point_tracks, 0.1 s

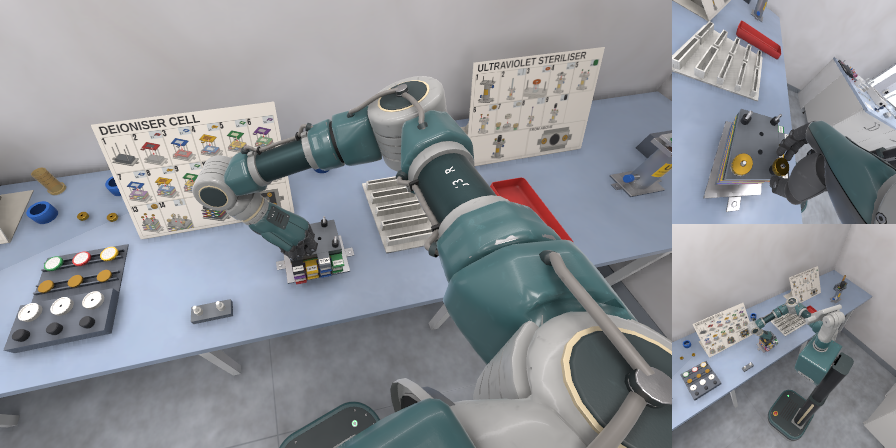R -92 49 675, 0 57 82, 98 18 -12, 30, tips 15 24 124, 23 69 125, 6 69 125, -10 40 66, -22 39 59. Base. Head -27 55. Camera 715, 0 -57 -82
0: (286.2, 212.5, 0.576)
1: (282.4, 242.9, 0.678)
2: (304.1, 247.3, 0.672)
3: (0.015, 0.024, 0.124)
4: (0.023, 0.069, 0.125)
5: (0.006, 0.069, 0.125)
6: (-0.010, 0.040, 0.066)
7: (-0.022, 0.039, 0.059)
base: (0.000, 0.000, 0.000)
head: (-0.468, 0.961)

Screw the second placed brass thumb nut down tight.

0: (286.3, 213.0, 0.575)
1: (284.7, 243.3, 0.677)
2: (301.9, 247.0, 0.672)
3: (0.015, 0.029, 0.124)
4: (0.023, 0.064, 0.125)
5: (0.006, 0.064, 0.125)
6: (-0.010, 0.040, 0.067)
7: (-0.021, 0.039, 0.059)
